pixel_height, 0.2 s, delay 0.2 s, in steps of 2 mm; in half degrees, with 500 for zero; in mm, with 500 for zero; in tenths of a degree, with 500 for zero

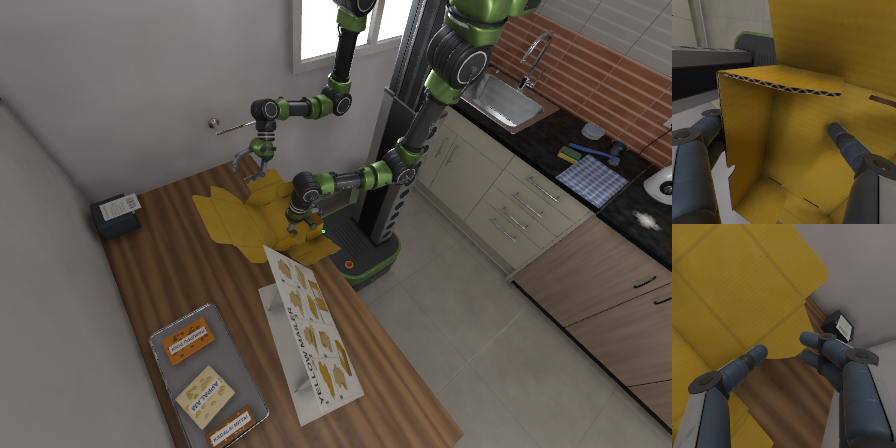R -244 819 766, -55 51 -66, -78 -59 20, 35, tips 0 -27 145, 12 25 146, -12 25 146. L -11 952 673, 24 91 32, -71 40 -58, 96, tips 0 57 146, 12 -56 147, -12 -56 146. Base. Camera 1834, 9 81 58, 99 -11 0

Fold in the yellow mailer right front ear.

R248176497503558441501t500500500i500500500m500500500 L306222438503500497501t500502500i500500500m500501501 B500500500
